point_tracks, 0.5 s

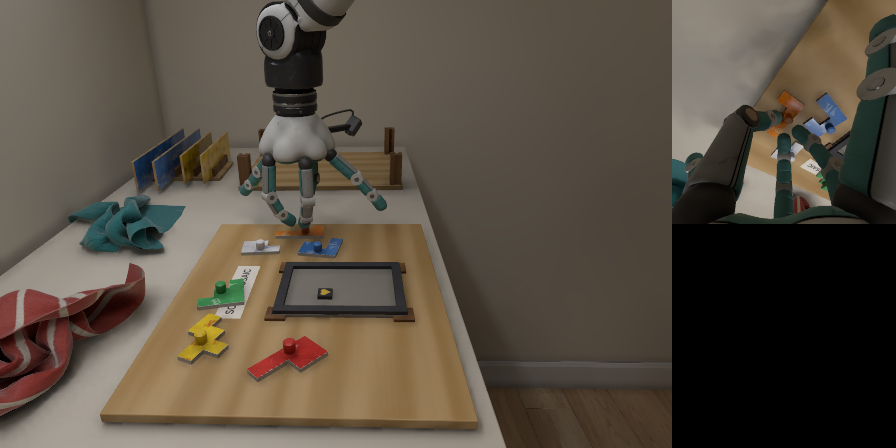R -52 -15 714, 2 91 41, -33 39 -86, 20, tips 0 -18 147, 112 -36 130, 11 15 147, -10 14 147, -112 -36 130. Camera 322, -2 -91 -40
0: (295.8, 132.7, 0.665)
1: (305.1, 207.8, 0.731)
2: (294.6, 217.7, 0.696)
3: (0.000, -0.018, 0.147)
4: (0.112, -0.036, 0.130)
5: (0.011, 0.015, 0.147)
6: (-0.010, 0.014, 0.147)
7: (-0.112, -0.036, 0.130)

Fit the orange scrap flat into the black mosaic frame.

0: (299.1, 138.6, 0.665)
1: (308.2, 213.1, 0.731)
2: (297.7, 223.4, 0.696)
4: (0.112, -0.037, 0.129)
5: (0.011, 0.014, 0.147)
6: (-0.011, 0.014, 0.146)
7: (-0.113, -0.036, 0.129)
